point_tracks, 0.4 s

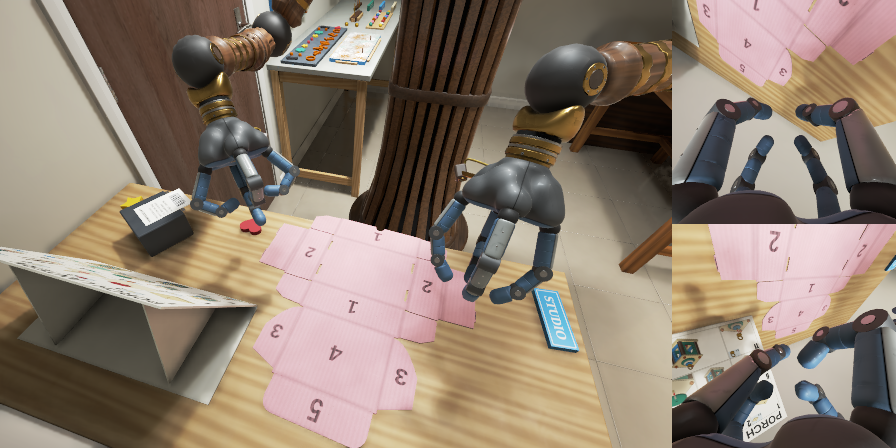R -144 -14 578, 32 93 17, 38 4 -92, 15, tips 0 0 178, 35 0 132, 0 34 132, -34 0 132. L 201 84 456, -29 92 26, 41 -12 91, 53, tips 0 36 179, 37 0 179, 0 -37 178, -36 0 178. Base. Camera 1396, 0 -69 -73
0: (233.8, 153.6, 0.558)
1: (256.8, 215.6, 0.594)
2: (259.7, 215.9, 0.562)
3: (0.000, 0.000, 0.178)
4: (0.035, 0.000, 0.132)
5: (0.000, 0.034, 0.132)
6: (-0.034, 0.000, 0.132)
10: (506.6, 203.6, 0.425)
11: (471.8, 273.3, 0.489)
12: (471.5, 287.9, 0.422)
13: (0.000, 0.036, 0.179)
14: (0.037, 0.000, 0.179)
15: (0.000, -0.037, 0.178)
16: (-0.036, 0.000, 0.178)
base: (0.000, 0.000, 0.000)

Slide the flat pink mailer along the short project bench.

0: (238.6, 171.9, 0.587)
1: (260.2, 229.9, 0.624)
2: (263.1, 231.0, 0.591)
3: (0.000, -0.001, 0.179)
10: (495.1, 223.5, 0.454)
11: (463.7, 286.9, 0.517)
12: (462.2, 302.6, 0.451)
15: (0.000, -0.037, 0.179)
16: (-0.037, 0.000, 0.179)
